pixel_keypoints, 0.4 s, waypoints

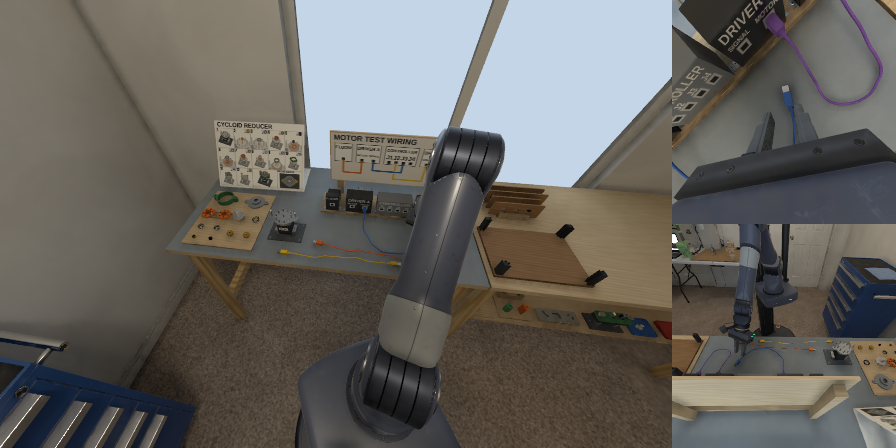R 323 26 914, 23 33 91, 83 43 -36, 31. Base. Camera 762, 0 -67 -74

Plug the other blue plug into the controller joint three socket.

R586502562579512554590521554 B500500500
